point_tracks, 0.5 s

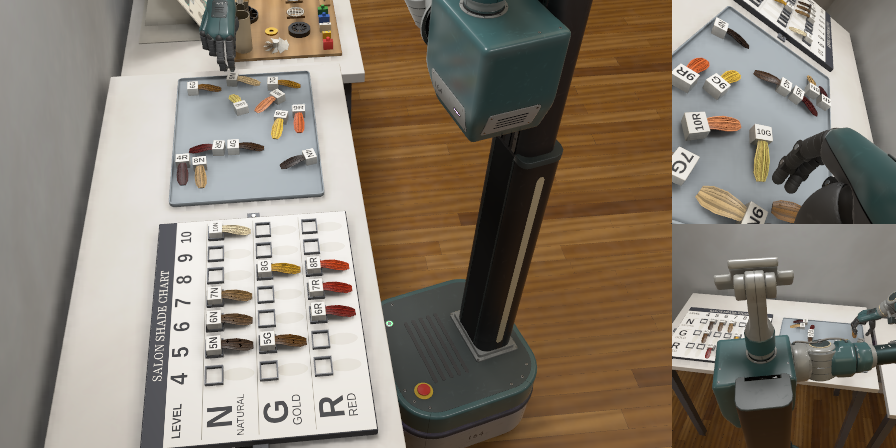R -241 -374 1724, 1 69 73, -8 72 -69, 35, tips 15 22 125, 24 72 125, 7 71 125, -10 40 66, -21 39 60. Base. Camera 1070, 0 -69 -73
0: (223.3, 11.7, 1.636)
1: (231.3, 51.8, 1.742)
2: (227.1, 65.6, 1.705)
3: (0.015, 0.022, 0.125)
4: (0.024, 0.072, 0.125)
5: (0.007, 0.071, 0.125)
6: (-0.010, 0.040, 0.066)
7: (-0.021, 0.039, 0.060)
base: (0.000, 0.000, 0.000)

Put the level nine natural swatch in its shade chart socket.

0: (222.9, 13.6, 1.644)
1: (231.0, 53.2, 1.750)
2: (226.7, 67.0, 1.713)
